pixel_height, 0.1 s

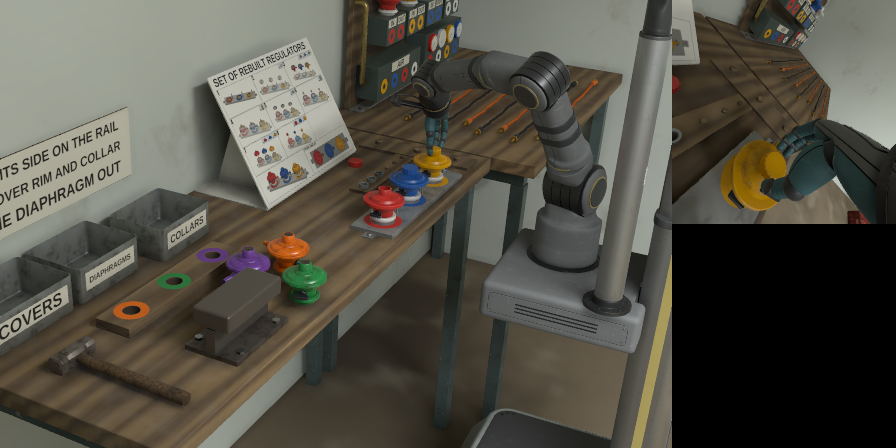R 252 759 2045, 0 100 0, 42 0 91, 41, tips 12 13 104, 20 65 106, 6 66 105. Base. Camera 850, 2 42 91, 100 -4 0

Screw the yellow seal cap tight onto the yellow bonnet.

R433146090500436500500t500499500i500499500m500500500 B500500500
